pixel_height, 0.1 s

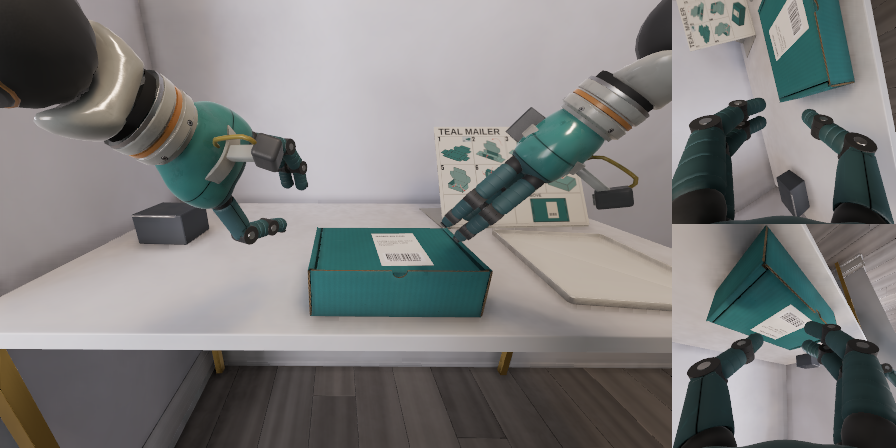R 171 113 332, -46 79 39, -63 2 -77, 44, tips 0 -32 145, 12 30 148, -12 28 147. L -64 87 318, 41 56 72, -28 83 -49, 39, tips 0 29 145, 12 -28 146, -12 -28 146. Base. Head 0 20. Camera 265, 0 34 94, 100 0 0

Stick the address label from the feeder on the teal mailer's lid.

R493210167499500499498t500501500i500499499m500500500 L283201178500500500501t500500500i500500500m500500500 E499500
